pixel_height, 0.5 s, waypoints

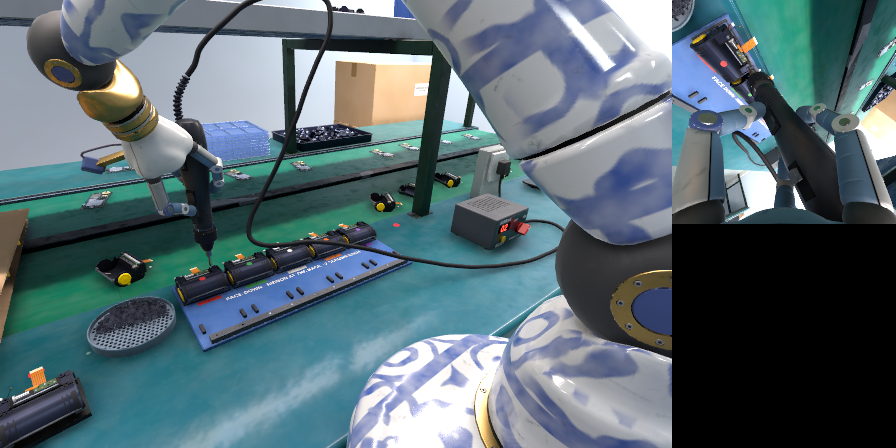R -218 218 545, 20 82 54, 22 -58 79, 36, tips 0 -32 144, 19 13 146, -19 13 145. Base. Camera 399, 1 44 90, 100 -3 0

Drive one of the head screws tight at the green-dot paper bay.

R196181199499501499486t500508499i477488488m526489485 B500500500
